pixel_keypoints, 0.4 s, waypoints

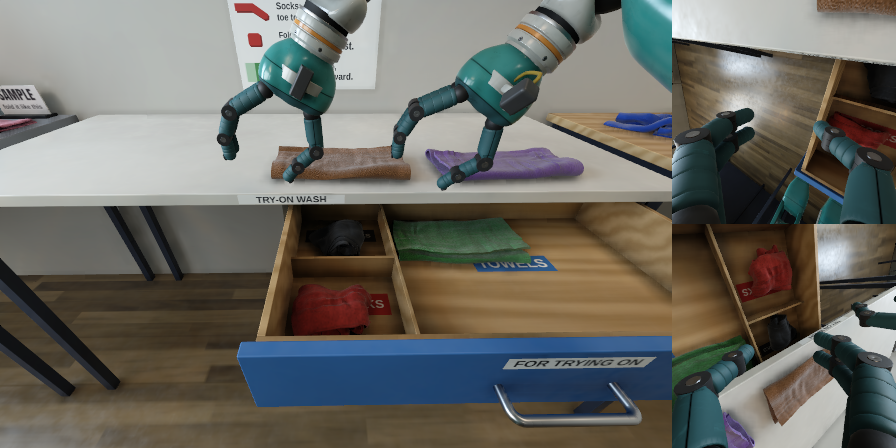R 121 -85 370, -54 61 58, -83 -52 -21, 66, tips 0 -42 145, 12 40 147, -12 41 147. L -101 -89 372, -51 72 48, 85 34 40, 65, tips 0 42 145, 12 -41 147, -12 -41 146. Base. Head 0 35. Camera 1063, 0 -81 -58

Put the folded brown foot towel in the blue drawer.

R631281539588428521539382484t500501501i500500500m500500500 L475280509463425506403381509t500501500i500500500m500500500 B500500500
